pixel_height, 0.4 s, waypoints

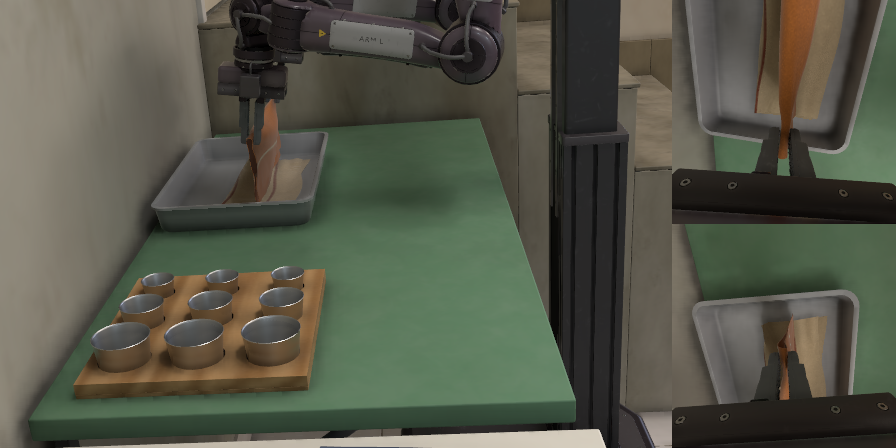R -160 409 1804, -15 99 1, 99 15 -6, 8. L -178 409 1509, -15 99 1, 99 15 -6, 10. Base. Camera 556, -3 36 93, 100 8 0

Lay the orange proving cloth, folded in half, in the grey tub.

R243133072500500500496 L217179072500500500496 B500500500
